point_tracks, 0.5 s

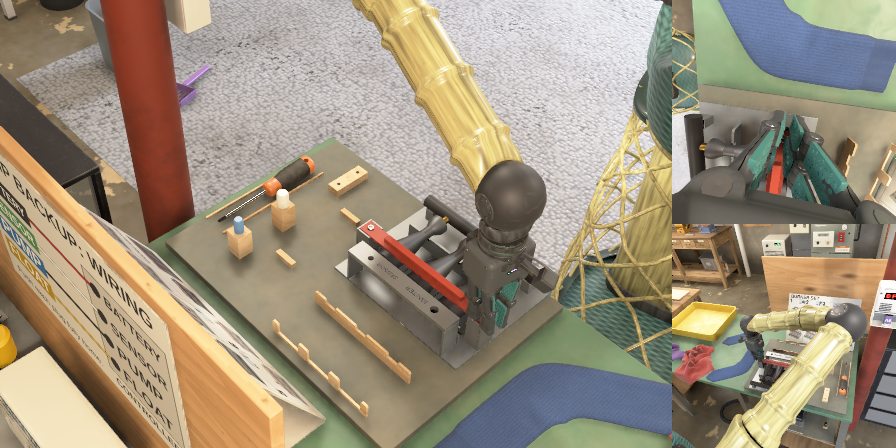R 214 125 1290, 0 69 72, -83 40 -38, 10. Camera 1108, 1 -70 -72
0: (497.6, 255.0, 1.203)
1: (494.5, 306.7, 1.296)
2: (478.3, 315.9, 1.284)

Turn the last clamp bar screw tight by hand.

0: (490.2, 255.4, 1.203)
1: (486.0, 314.3, 1.287)
2: (472.5, 309.6, 1.293)
